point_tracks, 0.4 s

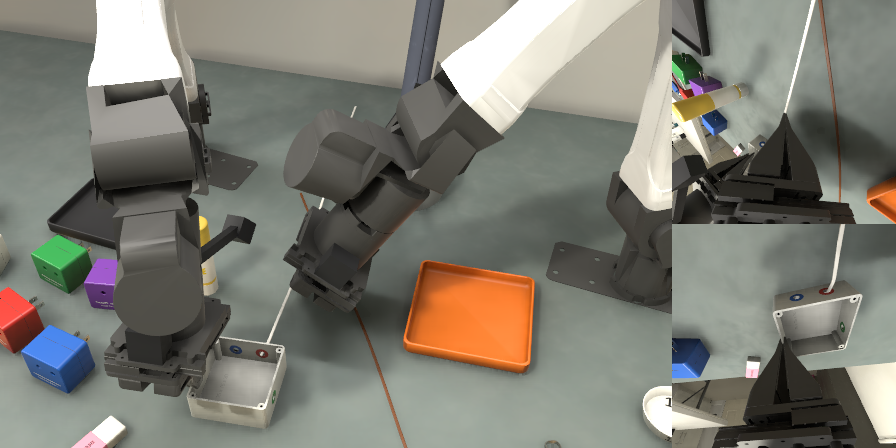R -131 142 654, -3 89 45, 98 11 -16, 1. L -39 54 753, -55 63 55, 82 54 20, 0. Camera 563, -1 -76 -65
0: (187.0, 263.2, 0.601)
1: (184.4, 372.9, 0.656)
2: (205.7, 376.2, 0.653)
10: (362.5, 201.1, 0.687)
11: (306.3, 278.3, 0.755)
12: (290.9, 268.5, 0.751)

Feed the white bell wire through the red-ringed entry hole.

0: (187.0, 263.1, 0.601)
1: (184.9, 372.9, 0.656)
2: (205.3, 376.0, 0.653)
10: (357.7, 210.5, 0.684)
11: (302.0, 288.4, 0.750)
12: (286.4, 278.7, 0.746)
